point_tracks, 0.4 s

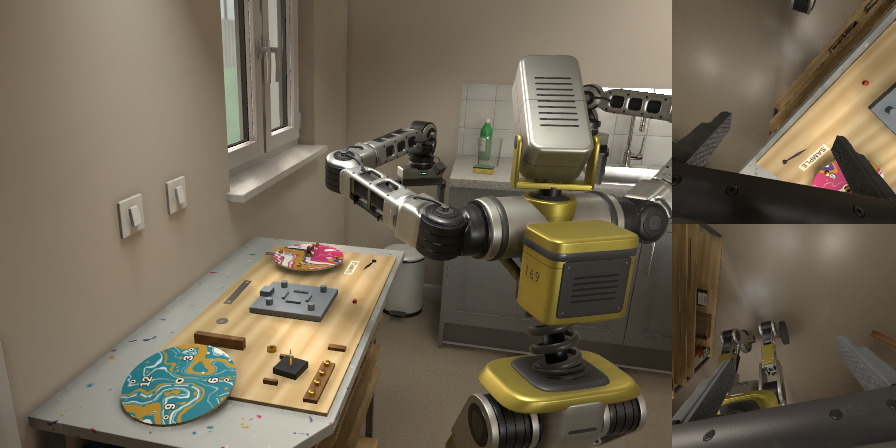R 617 -111 1405, -1 95 30, 98 -6 21, 110. L 222 -37 1489, -1 95 30, -98 6 -21, 110. Base. Camera 651, 1 -95 -30
0: (582.9, 132.4, 1.369)
1: (553.4, 180.5, 1.391)
2: (598.3, 178.4, 1.419)
10: (419.3, 165.8, 1.453)
11: (393.9, 210.6, 1.476)
12: (439.2, 208.1, 1.503)
base: (0.000, 0.000, 0.000)

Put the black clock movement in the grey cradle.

0: (582.5, 132.4, 1.369)
1: (553.0, 180.4, 1.392)
2: (597.9, 178.4, 1.419)
10: (418.9, 166.1, 1.453)
11: (393.6, 210.9, 1.476)
12: (438.9, 208.4, 1.503)
base: (0.058, 0.006, 0.236)
